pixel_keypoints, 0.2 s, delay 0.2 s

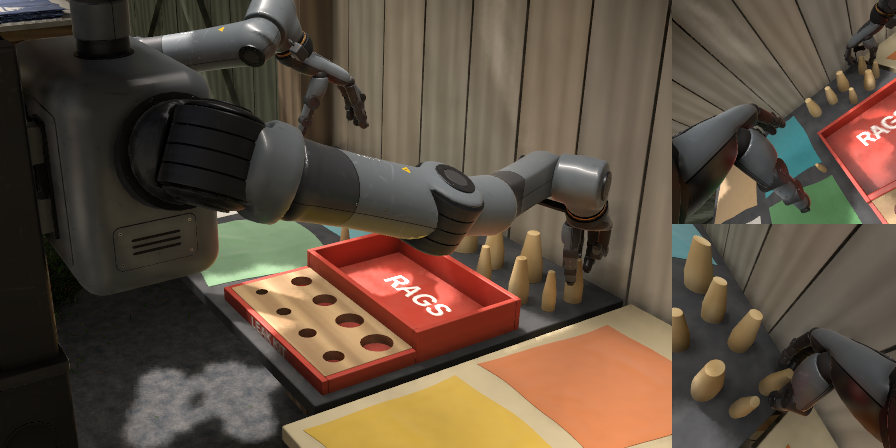R 398 74 1487, -1 91 40, 49 -35 80, 41, tips 17 18 123, 26 76 124, 6 76 124, -13 40 67. L -8 -172 1556, 0 92 40, -86 20 -47, 96, tips 17 13 122, 29 -106 123, 6 -107 125, -18 -107 121. Base. Camera 722, 0 -92 -40

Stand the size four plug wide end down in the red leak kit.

R746466500733573504741557496t500507500i500493500m500491500r500500500 L494249500
